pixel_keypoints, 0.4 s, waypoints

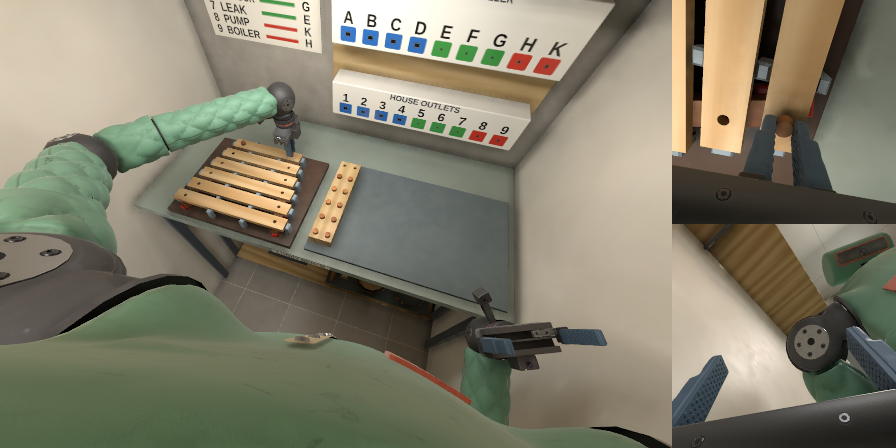R 303 167 380, -11 -37 -92, -99 13 6, 110. L -164 -265 976, 0 52 85, 32 -81 49, 16. Base. Camera 1631, 0 -52 -85

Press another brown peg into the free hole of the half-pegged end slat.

R670669502758666502664681502 L450355515456392509453397517 B500500500
